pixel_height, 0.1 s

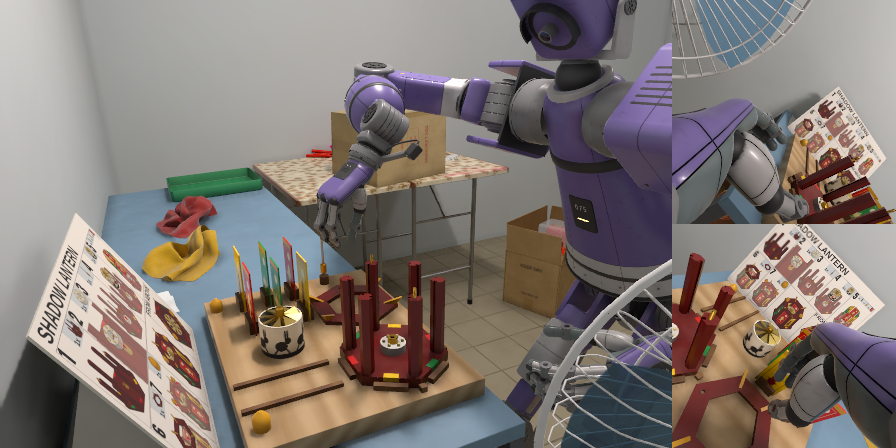R -4 314 842, -6 100 3, -80 -3 -59, 22, tips 15 28 124, 23 65 125, 6 66 125, -10 40 66. L 252 373 547, -83 7 56, 55 -11 83, 70, tips 15 -4 124, 21 -89 126, 4 -89 125, -12 -90 122. Base. Camera 486, -2 32 95, 100 5 0

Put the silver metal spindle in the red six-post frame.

R332235158497496499500t500499500i500500499m500500500r500500501 L546349113500500500499t500500500i500501500m500500500r500500500 B500500500
